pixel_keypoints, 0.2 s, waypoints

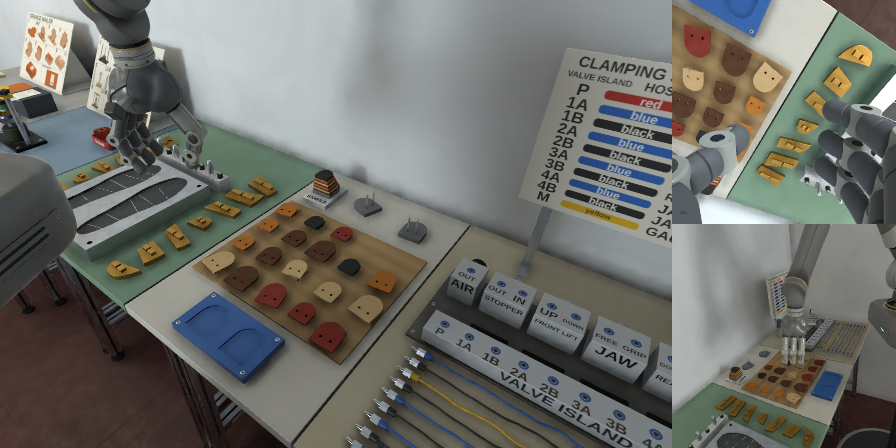R -308 -125 760, 1 73 68, -98 -12 15, 63, tips 0 -44 176, 30 42 178, 0 42 178, -30 42 178. Base. Camera 1451, 1 -80 -60

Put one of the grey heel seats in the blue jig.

R311306501355402499311395500t500500500i500500500m500500500r500500500 B506500441
